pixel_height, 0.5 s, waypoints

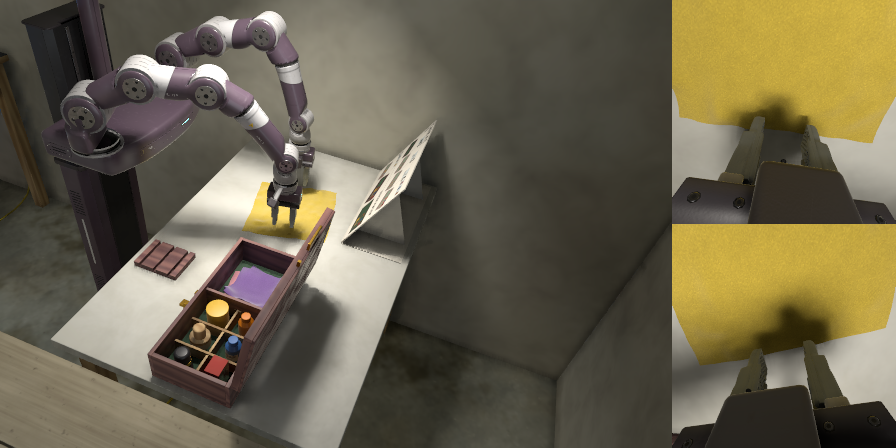R -50 1006 1150, 0 100 0, 99 0 -13, 42. L -20 1011 1366, 1 100 0, -99 1 13, 42. Base. Camera 1060, 7 66 75, 99 -11 0

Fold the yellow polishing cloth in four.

R283229016500500500500 L296187014500500500500 B500500500
